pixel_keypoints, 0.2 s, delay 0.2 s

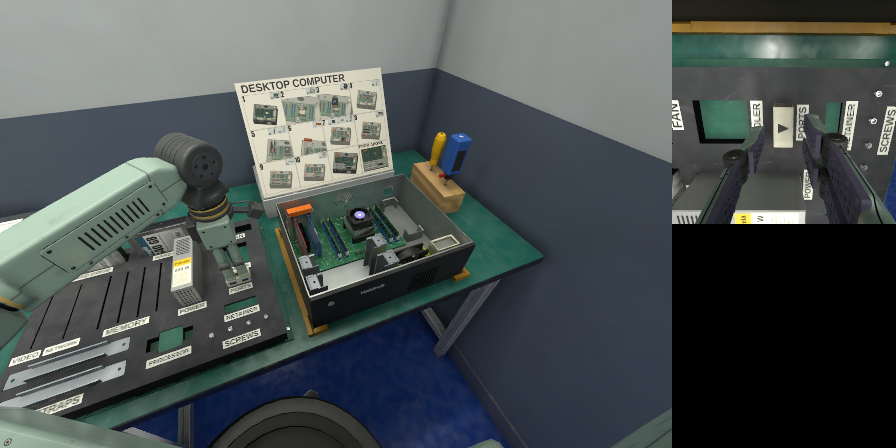R -217 83 565, 0 72 69, 37 64 -67, 38. Base. Camera 512, 0 -72 -69

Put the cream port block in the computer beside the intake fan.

R381502517397547514400577515 B500500500
